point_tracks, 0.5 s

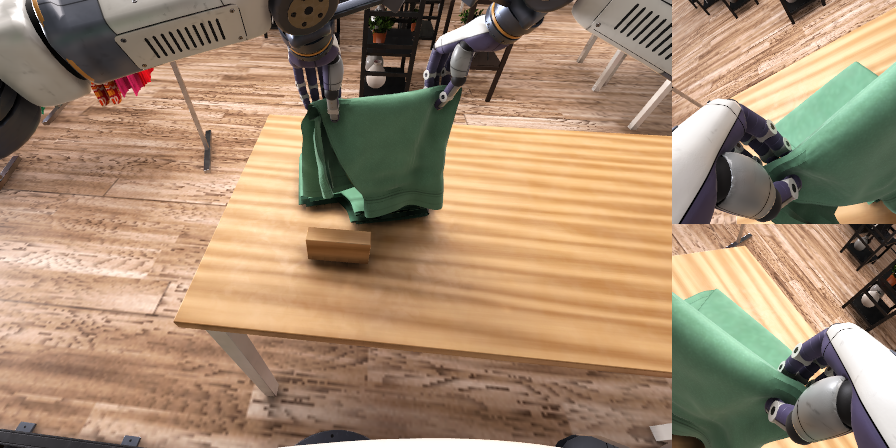R 180 -220 525, -11 69 72, -37 -70 62, 8, tips 17 38 123, 21 62 125, 4 62 125, -13 58 122, -27 59 109. L -3 -190 502, 12 66 74, 2 75 -66, 7, tips 15 -38 123, 21 -60 125, 4 -60 125, -13 -57 122, -28 -58 109. Base. Head -4 50. Camera 541, 0 -64 -77
0: (465.6, 18.6, 0.439)
1: (441.5, 102.3, 0.516)
2: (432.3, 95.3, 0.534)
3: (0.017, 0.038, 0.123)
4: (0.021, 0.062, 0.125)
5: (0.004, 0.062, 0.125)
6: (-0.013, 0.058, 0.122)
7: (-0.027, 0.059, 0.109)
10: (322.1, 29.7, 0.413)
11: (333.2, 114.7, 0.493)
12: (332.9, 106.7, 0.511)
13: (0.015, -0.038, 0.123)
14: (0.021, -0.060, 0.125)
15: (0.004, -0.060, 0.125)
16: (-0.013, -0.057, 0.122)
17: (-0.028, -0.058, 0.109)
base: (0.000, 0.000, 0.000)
head: (-0.070, 0.872)

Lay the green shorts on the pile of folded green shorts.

0: (458.5, 34.3, 0.466)
1: (435.9, 110.6, 0.546)
2: (429.8, 105.7, 0.558)
3: (0.017, 0.051, 0.118)
4: (0.020, 0.053, 0.122)
5: (0.004, 0.059, 0.124)
6: (-0.012, 0.057, 0.121)
10: (323.2, 44.8, 0.439)
11: (333.5, 122.0, 0.522)
12: (333.3, 116.2, 0.535)
13: (0.017, -0.050, 0.119)
14: (0.021, -0.053, 0.123)
15: (0.004, -0.057, 0.123)
16: (-0.012, -0.057, 0.121)
